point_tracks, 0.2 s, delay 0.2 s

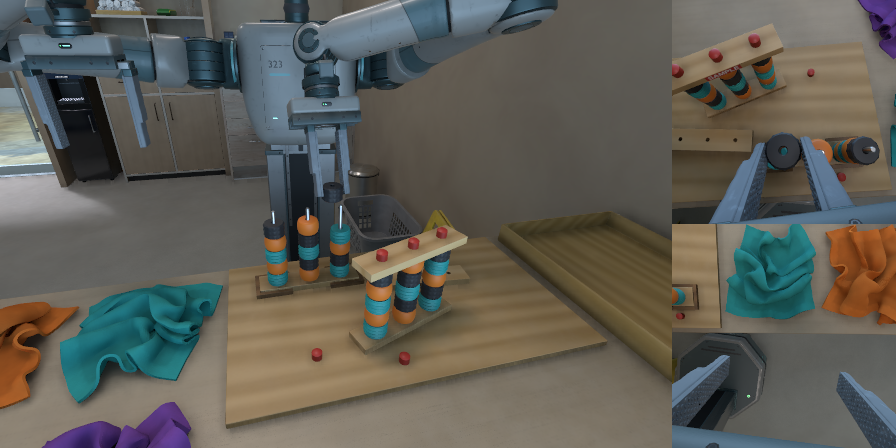R -416 -150 635, -1 87 49, -99 4 -10, 128. L -8 -66 675, 10 99 10, -95 13 -28, 40. Base. Camera 495, 2 -87 -48
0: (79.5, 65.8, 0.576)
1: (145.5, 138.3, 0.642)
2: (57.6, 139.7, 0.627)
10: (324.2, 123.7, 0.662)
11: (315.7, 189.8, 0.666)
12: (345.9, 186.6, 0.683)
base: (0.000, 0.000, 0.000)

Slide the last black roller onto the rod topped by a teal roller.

0: (79.5, 65.8, 0.576)
1: (145.4, 138.5, 0.642)
2: (57.4, 139.7, 0.627)
10: (334.2, 126.0, 0.674)
11: (326.5, 190.5, 0.681)
12: (351.5, 188.4, 0.692)
